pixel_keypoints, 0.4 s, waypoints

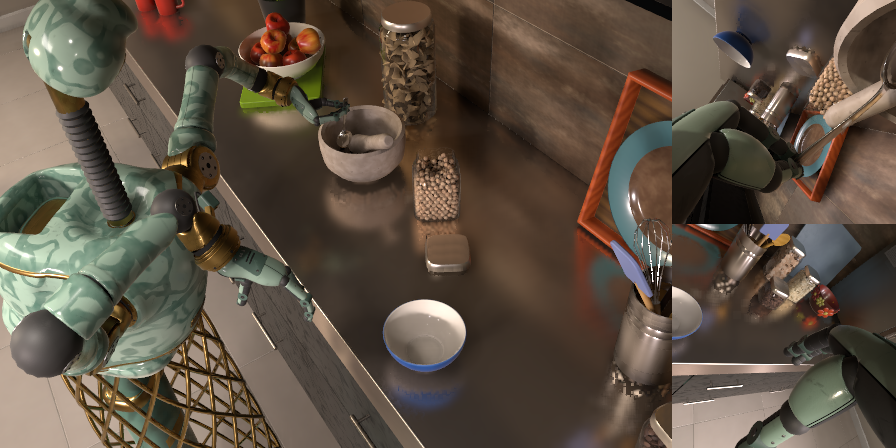R -84 112 965, 11 72 69, 96 10 -26, 81, tips 13 -10 103, 18 89 104, 3 90 105. L 18 -253 1511, 98 -17 12, -20 -88 43, 0, tips 13 -35 104, 18 -42 105, 3 -44 105. Camera 1092, -11 -72 -69

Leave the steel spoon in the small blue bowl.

R422529500 L455327465510309468512322470t507460471i496535474m502512493
